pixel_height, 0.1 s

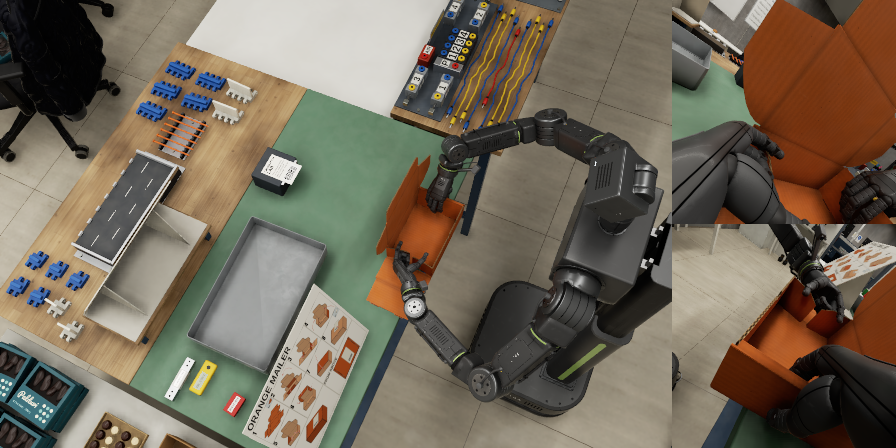R 200 1818 896, 10 99 -4, -56 2 -83, 23, tips 13 31 105, 18 63 105, 3 70 105, -10 66 102, -23 64 92. L 90 1782 725, 46 16 87, 88 -1 -47, 51, tips 14 5 104, 13 -80 106, 6 -36 62, -8 -34 56, -18 -32 51. Base. Camera 1853, -7 91 42, 100 8 0

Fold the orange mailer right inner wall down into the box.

R442202035494501504490t501509496i500495499m500497500r500498500l500498500 L411249066500500499502t494501499i496498499m500500500r500500500l500500501 B500500500
